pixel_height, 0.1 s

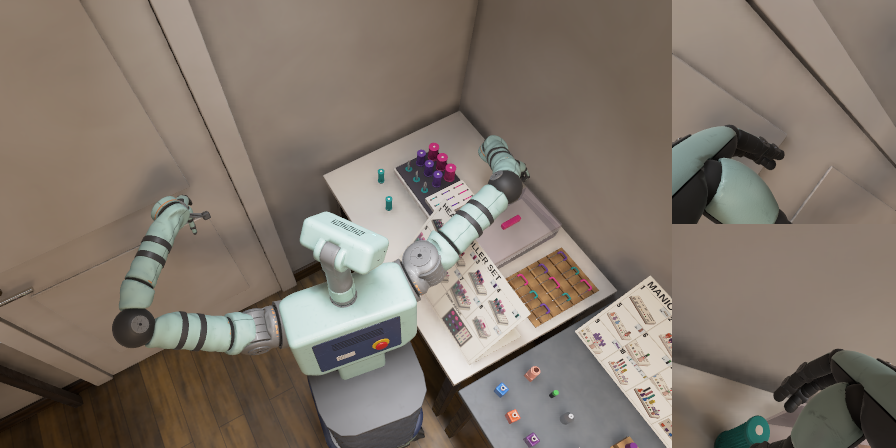R 487 1526 1018, 0 100 0, 100 0 -7, 39, tips 13 13 105, 18 65 105, 3 65 105. L -520 1243 745, 0 100 0, 32 0 -95, 81, tips 13 10 103, 18 -89 104, 3 -90 105. Base. Camera 1617, -7 87 49, 100 8 0

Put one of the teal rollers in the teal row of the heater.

R509182060500500500501t500499500m500501500 L190216374 B500500500
